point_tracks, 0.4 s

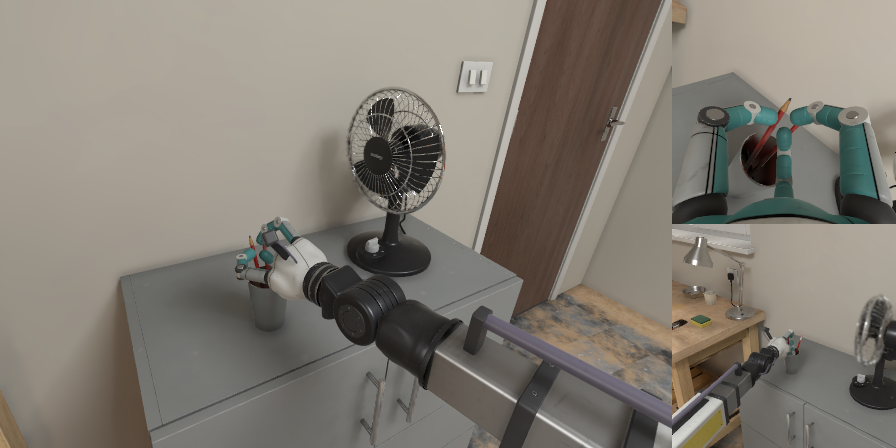R -134 40 626, -72 -27 64, 69 -37 62, 17, tips 0 -17 133, 14 8 132, -14 8 133. Camera 475, 6 -90 -44
0: (302.8, 272.4, 0.549)
1: (246.2, 251.7, 0.615)
2: (264.2, 242.8, 0.638)
3: (0.000, -0.017, 0.133)
4: (0.014, 0.008, 0.132)
5: (-0.014, 0.008, 0.133)

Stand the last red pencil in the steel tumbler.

0: (302.9, 259.7, 0.539)
1: (245.4, 240.0, 0.605)
2: (263.8, 231.4, 0.628)
5: (-0.015, 0.008, 0.133)
